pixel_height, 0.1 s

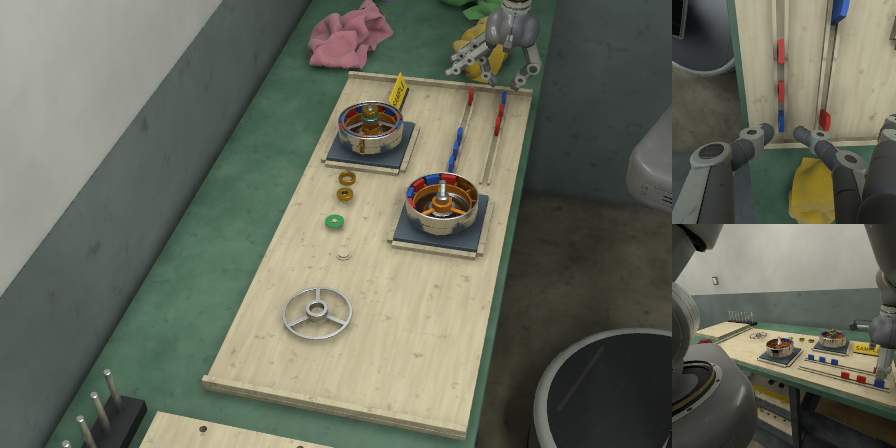R 315 1087 1660, -6 100 2, -95 -6 31, 24, tips 0 -25 176, 30 123 159, 0 22 178, -30 124 158. Camera 1174, -4 67 74, 100 6 0

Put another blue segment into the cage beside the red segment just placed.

R504081075500496500501t500500500i500502498m500500500r500501499
